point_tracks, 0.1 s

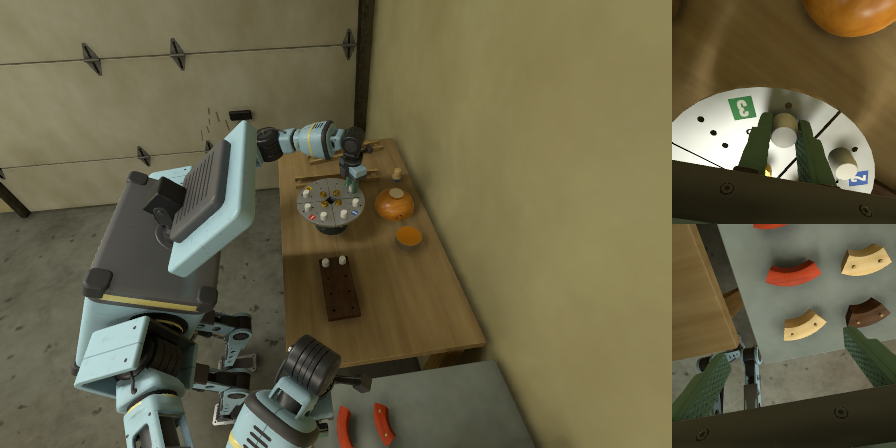R -34 362 675, 1 67 75, 15 74 -66, 110. L 61 -137 1236, 1 67 74, 51 63 -58, 23. Base. Camera 1769, 0 -67 -74
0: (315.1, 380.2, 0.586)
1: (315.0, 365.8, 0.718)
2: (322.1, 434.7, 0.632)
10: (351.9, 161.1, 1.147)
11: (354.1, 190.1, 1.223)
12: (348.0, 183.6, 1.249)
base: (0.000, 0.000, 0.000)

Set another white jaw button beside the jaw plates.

0: (315.4, 380.0, 0.586)
1: (315.3, 365.7, 0.718)
2: (322.4, 434.5, 0.633)
10: (351.9, 163.2, 1.154)
11: (352.5, 190.2, 1.236)
12: (349.5, 187.0, 1.249)
